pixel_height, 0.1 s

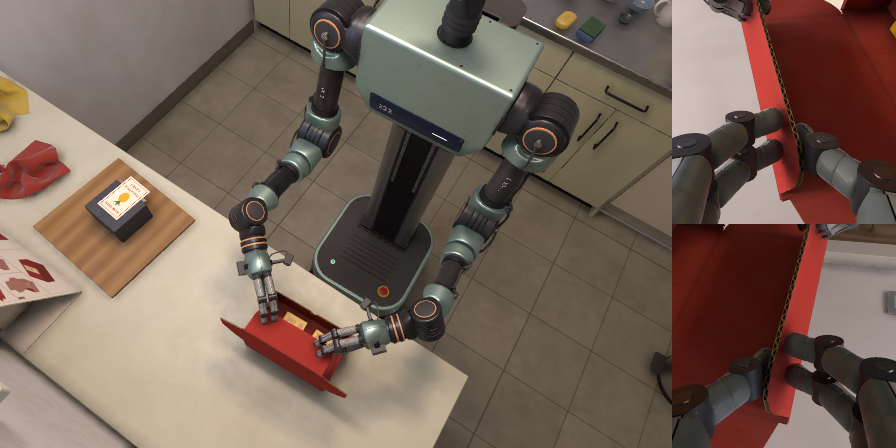R -70 1037 266, 24 25 -94, 20 -96 -20, 2, tips 0 -11 146, 12 8 145, -12 7 146. L 52 1036 197, -94 25 -23, 27 96 -8, 2, tips 0 11 147, 12 -8 147, -12 -7 147. Base. Camera 1244, 7 90 43, 100 -8 0

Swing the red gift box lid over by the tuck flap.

R265310214508500491507t500495499i500506500m500506500 L328347214512500498507t500505499i500494500m500494500 B500500500
